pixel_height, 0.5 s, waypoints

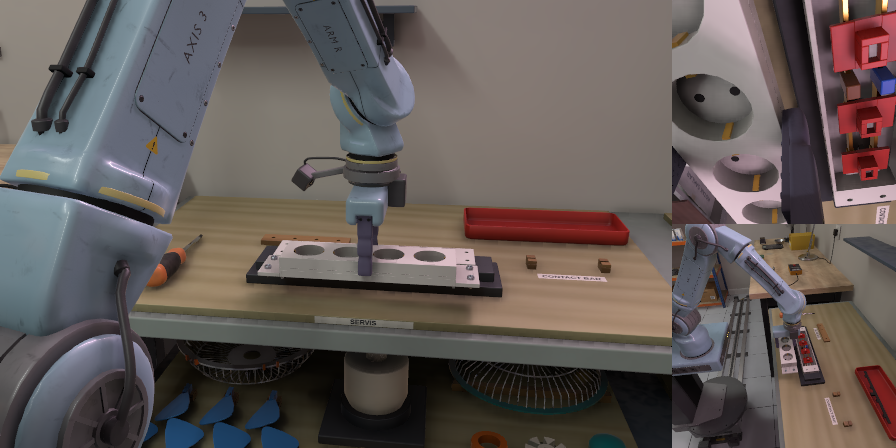R 42 290 774, 0 100 0, 16 0 99, 57. Base. Camera 367, 0 32 95, 100 1 0

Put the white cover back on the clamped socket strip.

R375220086500500500490 B500500500
